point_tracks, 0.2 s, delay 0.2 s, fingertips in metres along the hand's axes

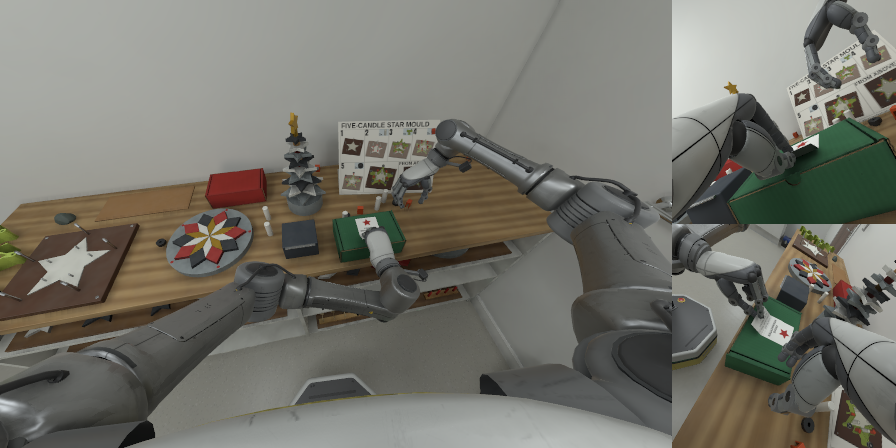R 256 -74 760, 11 71 70, -99 11 5, 49, tips 13 18 134, 25 83 135, 7 84 135, -12 84 132. L 122 40 742, -11 -9 99, 26 96 12, 0, tips 17 -41 133, 19 -52 134, 7 -48 68, -11 -47 61. Base. Head -6 50. Camera 697, 0 -64 -77
0: (415.2, 170.2, 0.676)
1: (420.7, 200.0, 0.758)
2: (400.1, 202.2, 0.762)
3 thumb: (0.013, 0.018, 0.134)
4 index: (0.025, 0.083, 0.135)
5 middle: (0.007, 0.084, 0.135)
6 ring: (-0.012, 0.084, 0.132)
10: (383.7, 241.4, 0.623)
11: (372.6, 238.1, 0.743)
12: (371.2, 232.3, 0.741)
13 thumb: (0.017, -0.041, 0.133)
14 index: (0.019, -0.052, 0.134)
15 middle: (0.007, -0.048, 0.068)
16 ring: (-0.011, -0.047, 0.061)
base: (0.000, 0.000, 0.000)
head: (-0.110, 0.872)

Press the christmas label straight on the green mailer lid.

0: (403.0, 176.2, 0.680)
1: (409.8, 205.1, 0.762)
2: (389.2, 207.4, 0.766)
4 index: (0.025, 0.084, 0.136)
5 middle: (0.007, 0.084, 0.136)
10: (383.6, 241.2, 0.623)
11: (372.6, 238.0, 0.743)
12: (371.1, 232.3, 0.741)
13 thumb: (0.018, -0.052, 0.129)
14 index: (0.021, -0.041, 0.129)
head: (-0.111, 0.870)
